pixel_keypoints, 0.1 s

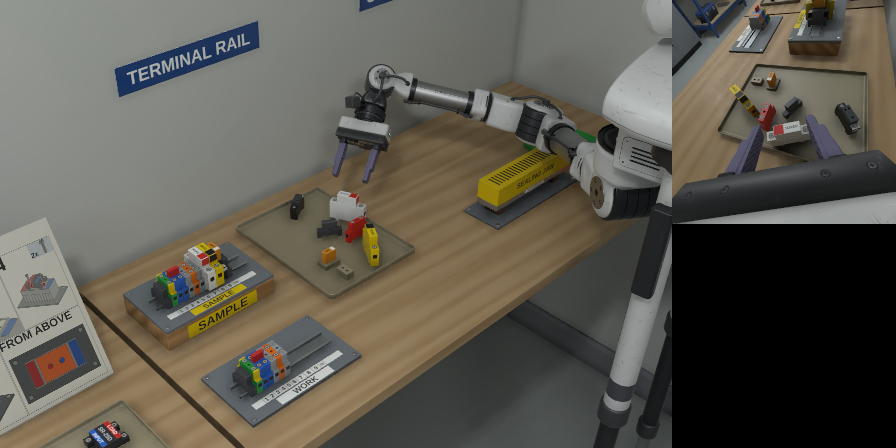R 33 -109 1900, -29 93 -23, -93 -22 31, 58. Base. Camera 1975, 0 -82 -57

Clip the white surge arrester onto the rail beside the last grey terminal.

R529357502530436502497426502 B500500500
